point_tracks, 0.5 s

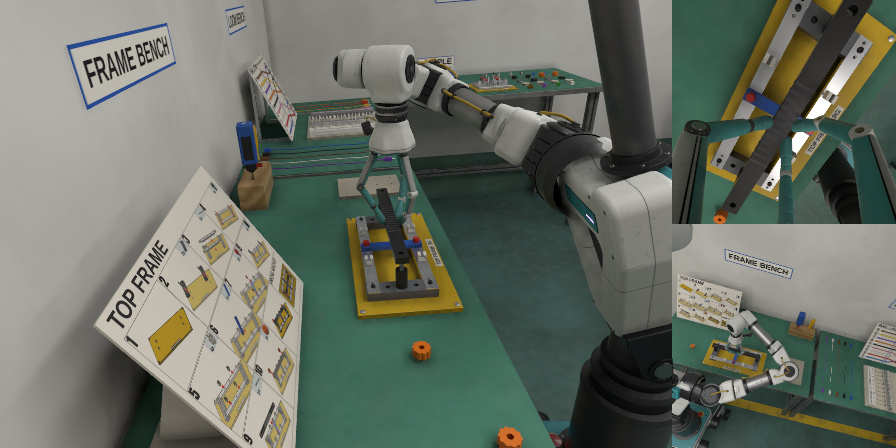R 116 -12 923, 7 89 46, 100 -8 -1, 20, tips 0 -20 198, 11 9 197, -11 9 198. Base. Camera 510, -7 -89 -46
0: (391.4, 161.1, 0.868)
1: (382.6, 218.1, 0.923)
2: (402.2, 216.5, 0.923)
3: (0.000, -0.020, 0.198)
4: (0.011, 0.009, 0.197)
5: (-0.011, 0.009, 0.198)
base: (0.000, 0.000, 0.000)

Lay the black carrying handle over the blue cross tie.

0: (391.5, 164.3, 0.871)
1: (386.2, 220.6, 0.926)
2: (398.4, 219.7, 0.926)
3: (0.000, -0.010, 0.195)
4: (0.007, 0.002, 0.195)
5: (-0.006, 0.000, 0.195)
